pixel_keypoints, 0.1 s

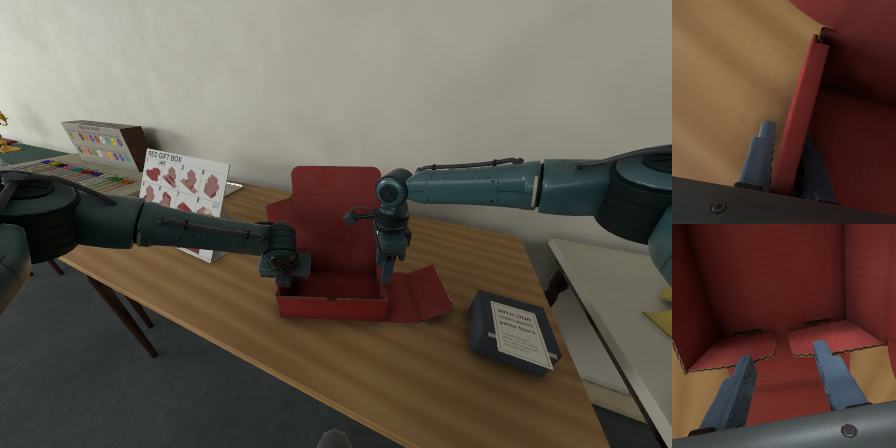R 112 107 541, 0 84 54, -3 -54 84, 50. L -124 146 602, -9 53 85, 100 7 6, 17. Base. Camera 1244, 0 -85 -53

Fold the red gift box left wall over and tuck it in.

R551503507549583499542550510 L448564522462588521443587519 B500500500
